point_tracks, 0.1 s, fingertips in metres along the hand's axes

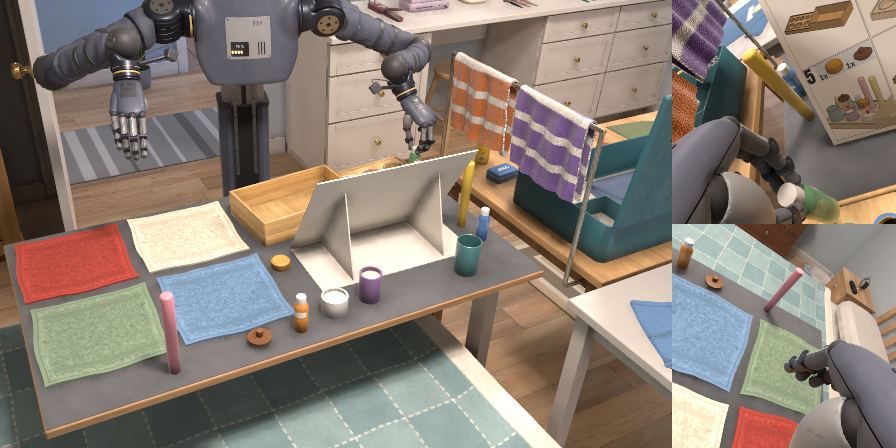R -440 -185 1605, -3 85 53, 23 52 -82, 96, tips 15 -12 123, 21 106 124, 4 106 125, -13 107 122, -28 104 102. L 218 -209 1943, -2 85 52, -73 -37 57, 13, tips 15 -32 124, 23 -59 125, 7 -60 125, -10 -42 56, -22 -42 51. Base. Camera 1004, 3 -85 -53
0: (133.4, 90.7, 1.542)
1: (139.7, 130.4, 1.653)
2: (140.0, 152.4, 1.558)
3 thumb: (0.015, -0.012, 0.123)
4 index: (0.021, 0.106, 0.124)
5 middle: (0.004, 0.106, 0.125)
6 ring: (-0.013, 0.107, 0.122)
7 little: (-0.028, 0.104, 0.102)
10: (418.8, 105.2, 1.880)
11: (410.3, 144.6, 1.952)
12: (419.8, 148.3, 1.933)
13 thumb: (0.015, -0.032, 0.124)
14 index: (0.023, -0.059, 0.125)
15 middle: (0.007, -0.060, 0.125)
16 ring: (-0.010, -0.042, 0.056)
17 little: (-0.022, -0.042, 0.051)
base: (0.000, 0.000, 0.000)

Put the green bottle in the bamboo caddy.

0: (133.3, 90.8, 1.542)
1: (139.7, 130.4, 1.653)
2: (139.9, 152.5, 1.558)
10: (411.9, 104.4, 1.896)
11: (405.2, 143.9, 1.966)
12: (410.8, 146.4, 1.954)
13 thumb: (0.017, -0.051, 0.117)
14 index: (0.022, -0.049, 0.122)
15 middle: (0.006, -0.050, 0.121)
16 ring: (-0.011, -0.042, 0.056)
